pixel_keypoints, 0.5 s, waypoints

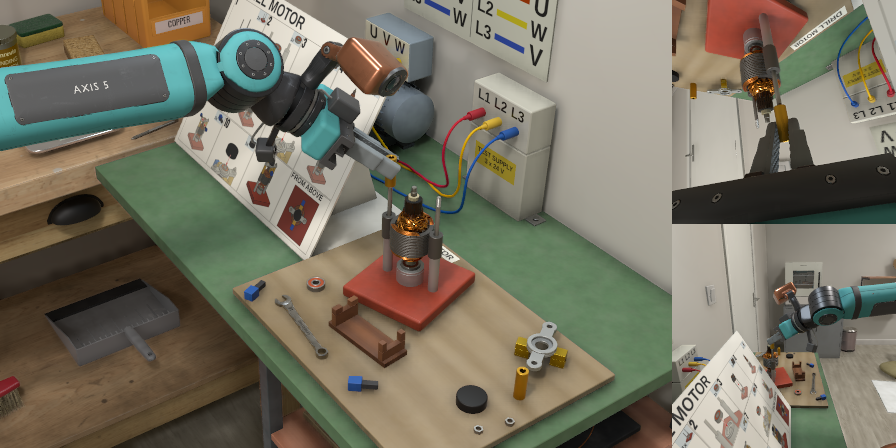R 66 -76 1270, 81 47 36, -4 -56 83, 12. Camera 853, 0 -83 -56

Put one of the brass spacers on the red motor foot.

R474345503551422508549410500
